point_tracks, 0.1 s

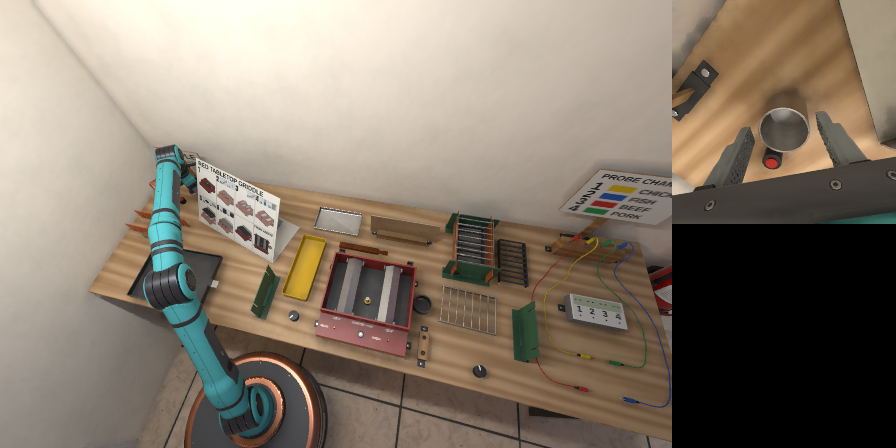R -649 -159 1371, 1 46 89, 72 61 -33, 67. Base. Camera 1957, -7 -51 -86
0: (181.0, 172.1, 1.265)
1: (187.9, 182.8, 1.386)
2: (198.7, 193.7, 1.357)
base: (0.000, 0.000, 0.000)

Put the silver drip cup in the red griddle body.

0: (182.7, 174.4, 1.277)
1: (189.4, 184.8, 1.397)
2: (200.1, 195.6, 1.369)
